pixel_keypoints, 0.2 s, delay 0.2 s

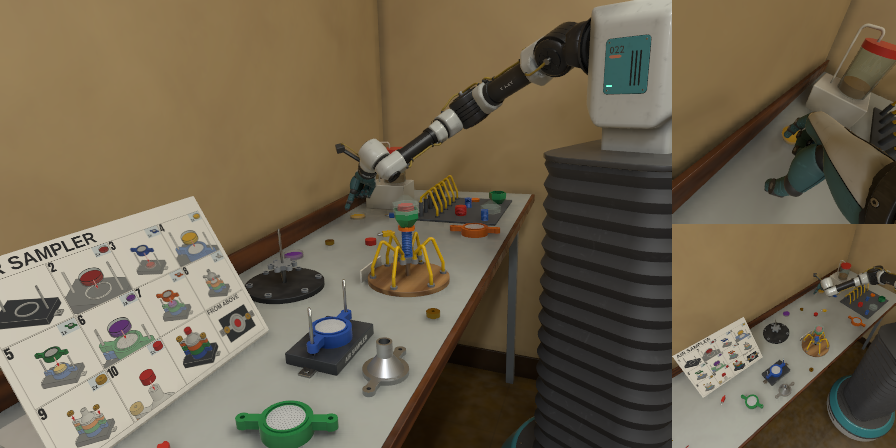R 46 -69 1616, -36 87 33, 18 -28 94, 48, tips 15 3 125, 15 90 125, 6 43 74, -10 40 66, -22 39 59. Base. Camera 461, -7 -96 -28

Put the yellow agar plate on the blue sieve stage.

R536423544517470554523463545t500500500i500499501m500500500r500500500l500500500 B500500500
